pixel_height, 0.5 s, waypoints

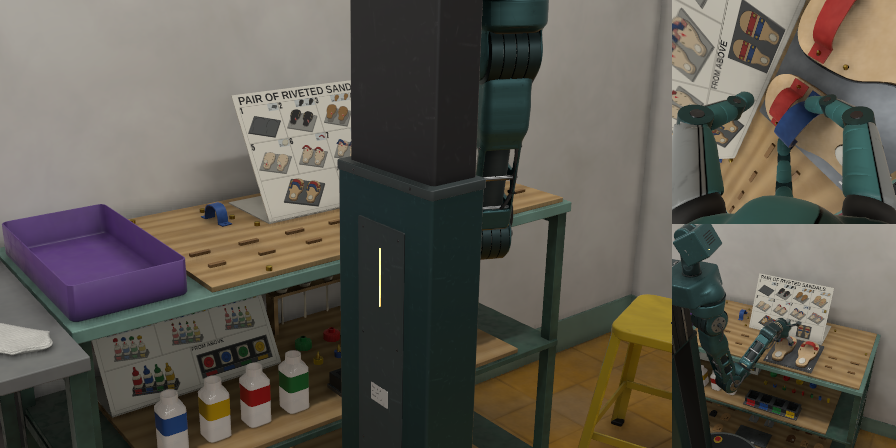R 114 546 1906, -31 79 53, 41 62 -67, 67, tips 0 -48 153, 32 18 153, -35 20 152. Base. Camera 636, 0 32 95, 100 1 0

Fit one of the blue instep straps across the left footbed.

R388186077500499500485t500500500i491495497m511494498 B500500500
